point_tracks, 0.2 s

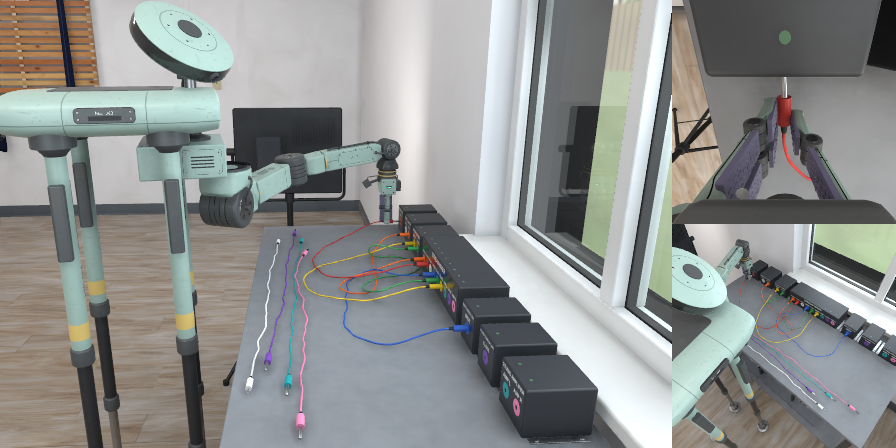R 178 -22 1980, 1 96 29, 6 28 -96, 12. Base. Camera 597, 0 -96 -29
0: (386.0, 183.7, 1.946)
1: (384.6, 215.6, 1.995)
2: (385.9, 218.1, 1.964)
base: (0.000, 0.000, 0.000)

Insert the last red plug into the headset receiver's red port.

0: (390.1, 183.7, 1.946)
1: (389.0, 216.0, 1.990)
2: (389.8, 217.6, 1.971)
